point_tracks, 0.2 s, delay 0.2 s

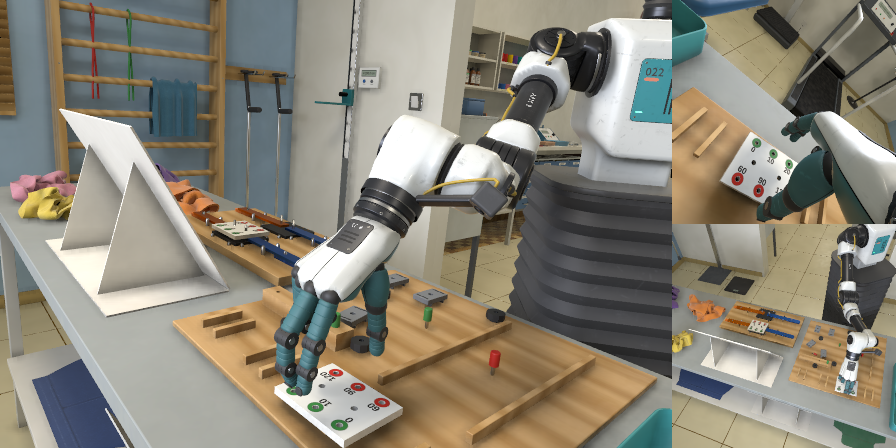R 4 133 483, -7 97 24, -73 12 -67, 91, tips 15 -6 125, 24 100 126, 6 100 125, -10 40 66, -21 39 60. Base. Camera 315, 7 -97 -24
0: (348.9, 241.2, 0.454)
1: (377.8, 342.3, 0.521)
2: (294.9, 376.5, 0.446)
3: (0.015, -0.006, 0.125)
4: (0.024, 0.100, 0.126)
5: (0.006, 0.100, 0.125)
6: (-0.010, 0.040, 0.066)
7: (-0.021, 0.039, 0.060)
base: (0.000, 0.000, 0.000)

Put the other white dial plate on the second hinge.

0: (348.5, 243.6, 0.455)
1: (377.1, 344.6, 0.521)
2: (294.3, 378.6, 0.447)
5: (0.006, 0.099, 0.125)
